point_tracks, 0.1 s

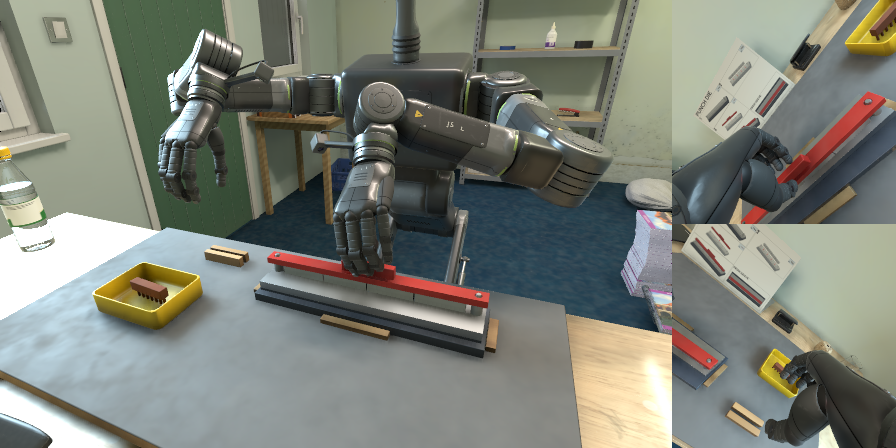R -215 -62 656, 6 91 41, -36 41 -84, 60, tips 15 9 124, 22 84 125, 4 84 125, -13 84 122, -27 87 109. L 43 53 566, 21 94 26, 46 -33 82, 22, tips 16 -28 124, 23 -65 126, 3 -65 126, -12 -61 121, -27 -61 110. Base. Camera 1190, -4 -90 -43
0: (191.1, 112.2, 0.606)
1: (220.5, 178.5, 0.690)
2: (190.2, 194.2, 0.623)
3: (0.015, 0.009, 0.124)
4: (0.022, 0.084, 0.125)
5: (0.004, 0.084, 0.125)
6: (-0.013, 0.084, 0.122)
7: (-0.027, 0.087, 0.109)
10: (348.0, 178.9, 0.534)
11: (370.3, 254.3, 0.583)
12: (358.7, 266.2, 0.548)
13: (0.016, -0.028, 0.124)
14: (0.023, -0.065, 0.126)
15: (0.003, -0.065, 0.126)
16: (-0.012, -0.061, 0.121)
17: (-0.027, -0.061, 0.110)
base: (0.000, 0.000, 0.000)

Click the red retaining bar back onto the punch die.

0: (191.2, 112.2, 0.607)
1: (220.5, 178.6, 0.690)
2: (190.2, 194.1, 0.623)
3: (0.015, 0.010, 0.124)
4: (0.021, 0.083, 0.125)
10: (347.9, 165.5, 0.526)
11: (374.2, 239.5, 0.586)
12: (354.4, 258.7, 0.529)
13: (0.015, -0.012, 0.124)
14: (0.022, -0.082, 0.125)
15: (0.004, -0.081, 0.125)
16: (-0.012, -0.081, 0.122)
17: (-0.028, -0.081, 0.110)
